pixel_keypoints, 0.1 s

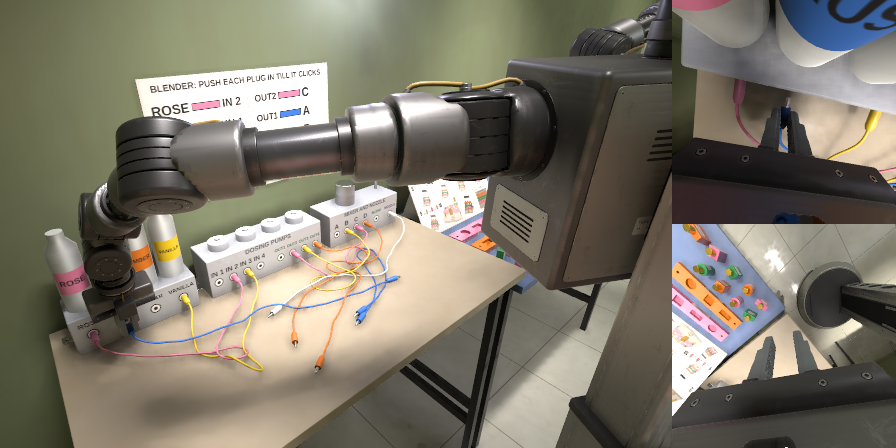R 534 -105 939, 2 89 45, 22 43 -87, 26. L -423 210 805, -14 77 62, 77 -30 56, 11. Camera 590, -2 -89 -45

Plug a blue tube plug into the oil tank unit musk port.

R732359500 L283592501300648497290654505
